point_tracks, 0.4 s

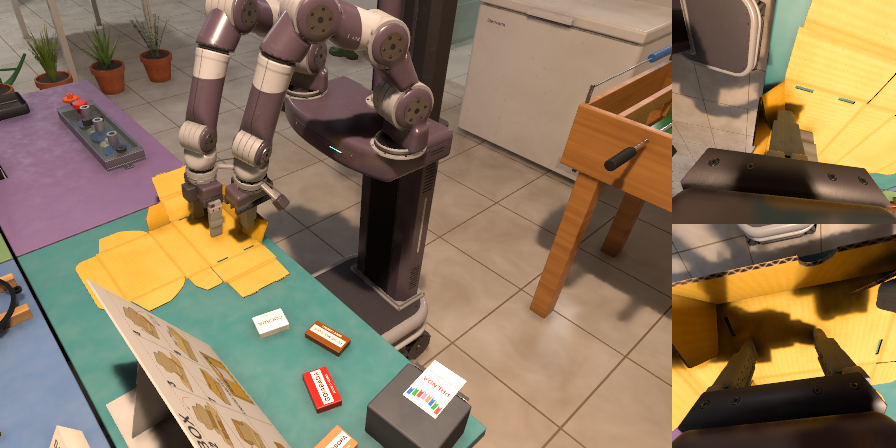R -310 -5 1224, -6 81 58, 64 48 -60, 80. L -204 -4 1171, -17 66 73, -72 42 -55, 0. Base. Camera 765, 2 -79 -61
0: (201.5, 177.6, 1.154)
1: (196.0, 211.1, 1.254)
2: (216.2, 231.0, 1.194)
10: (248.7, 183.8, 1.083)
11: (242.6, 223.0, 1.165)
12: (249.7, 219.4, 1.176)
base: (0.000, 0.000, 0.000)

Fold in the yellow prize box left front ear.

0: (202.3, 181.2, 1.160)
1: (196.4, 214.0, 1.260)
2: (216.5, 234.2, 1.201)
10: (238.5, 192.0, 1.062)
11: (234.0, 233.1, 1.141)
12: (239.4, 227.9, 1.154)
